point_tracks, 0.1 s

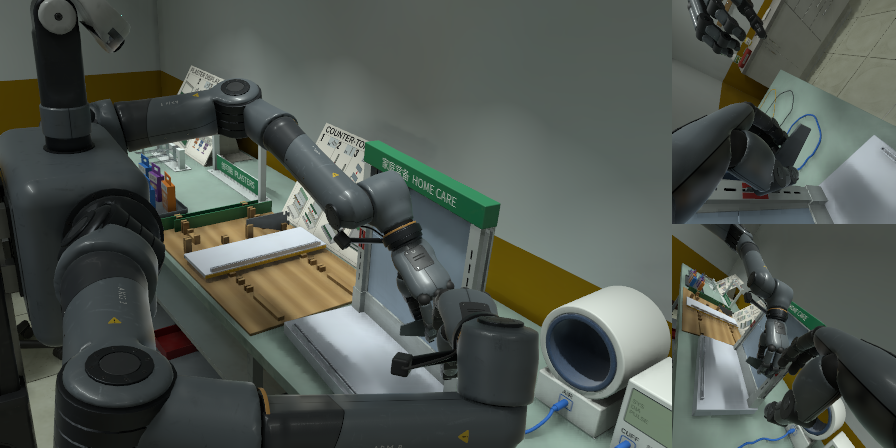R 142 156 838, -1 59 81, 8 -80 59, 50, tips 17 13 124, 27 80 125, 6 80 125, -16 80 121. L 147 164 1049, 21 86 47, -43 -35 83, 20, tips 17 -28 124, 25 -65 124, 6 -65 125, -14 -65 121. Base. Camera 764, 5 -91 -41
0: (461.7, 298.1, 0.741)
1: (446.4, 370.2, 0.817)
2: (445.2, 320.2, 0.858)
3: (0.017, 0.013, 0.124)
4: (0.027, 0.080, 0.125)
5: (0.006, 0.080, 0.125)
6: (-0.016, 0.080, 0.121)
10: (414.9, 263.4, 0.992)
11: (419.6, 319.1, 1.065)
12: (433.4, 331.2, 1.032)
13: (0.017, -0.028, 0.124)
14: (0.025, -0.065, 0.124)
15: (0.006, -0.065, 0.125)
16: (-0.014, -0.065, 0.121)
base: (0.000, 0.000, 0.000)

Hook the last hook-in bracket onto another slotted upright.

0: (461.6, 298.0, 0.741)
1: (446.4, 370.1, 0.817)
2: (445.2, 320.1, 0.858)
4: (0.027, 0.080, 0.124)
6: (-0.015, 0.080, 0.121)
10: (413.8, 257.8, 0.987)
11: (418.6, 314.2, 1.061)
12: (432.3, 326.1, 1.027)
14: (0.026, -0.066, 0.125)
15: (0.006, -0.065, 0.124)
